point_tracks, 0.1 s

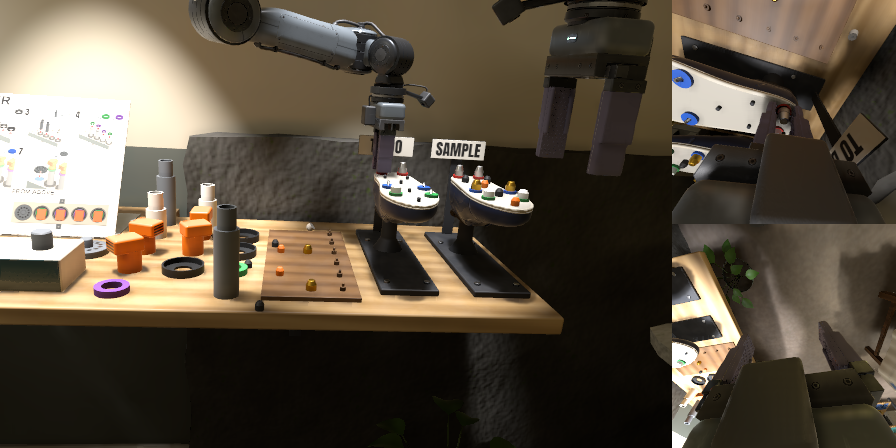R 240 -71 522, -6 96 27, 8 28 -96, 94. L 92 -119 1046, -6 96 27, -18 -28 94, 23. Base. Camera 345, 6 -96 -27
0: (599.1, 25.1, 0.489)
1: (548.0, 144.8, 0.576)
2: (608.1, 162.0, 0.467)
10: (385.9, 102.7, 1.013)
11: (377.9, 162.0, 1.066)
12: (383.6, 165.7, 1.025)
base: (0.000, 0.000, 0.000)

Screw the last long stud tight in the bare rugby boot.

10: (386.1, 102.8, 1.013)
11: (375.8, 162.0, 1.065)
12: (385.9, 165.8, 1.027)
